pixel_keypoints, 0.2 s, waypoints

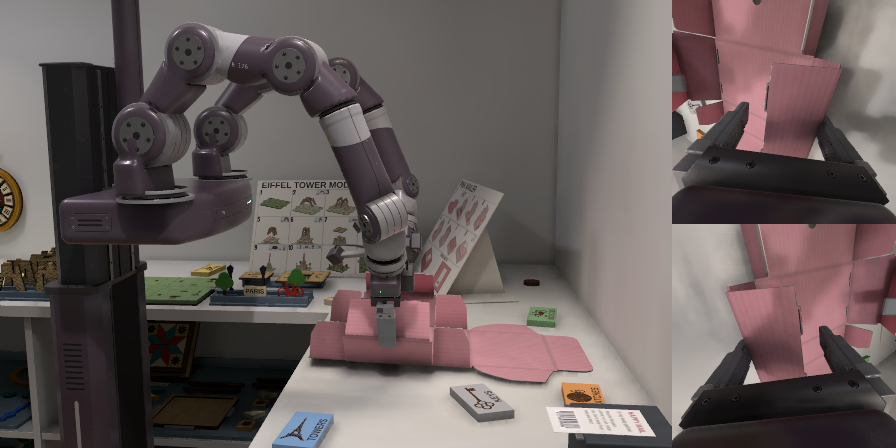R 95 168 1275, 9 80 59, 12 -60 79, 94. L 132 131 1514, -5 94 -33, 15 33 93, 94. Base. Camera 1208, -2 -99 -15

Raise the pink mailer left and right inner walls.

R551522484551641468555588475 L561477503562563515558555517 B500501500
